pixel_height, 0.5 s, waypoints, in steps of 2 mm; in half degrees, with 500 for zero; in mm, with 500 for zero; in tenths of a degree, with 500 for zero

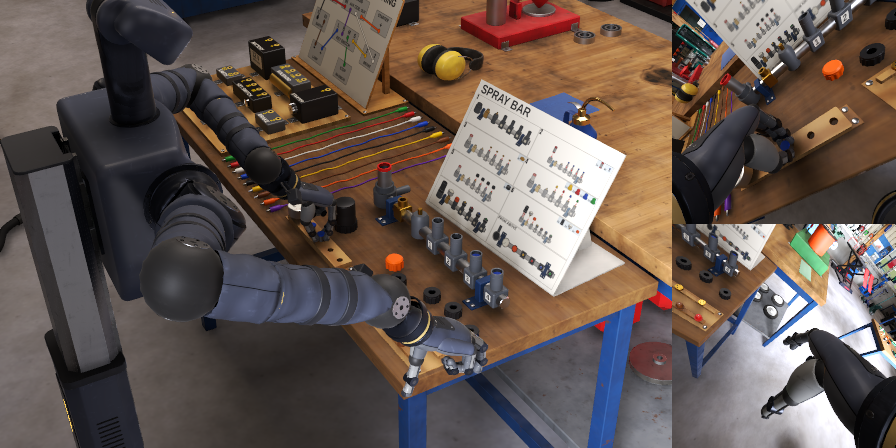R 111 963 1039, 0 100 0, 89 0 46, 96, tips 15 -12 123, 24 105 124, 6 106 125, -10 40 66, -22 39 59. L -86 1094 1627, 1 100 1, -89 2 -46, 5, tips 15 -35 124, 24 -55 126, 6 -55 125, -9 -40 61, -21 -39 56. Base. Camera 1985, -3 55 84, 100 5 0

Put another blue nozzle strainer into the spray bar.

R441375511t500500500i499500500m500500500r500500500l500500500 L325222461500500500495t500495499i499504498m500503499r499498498l500499499 B500500500
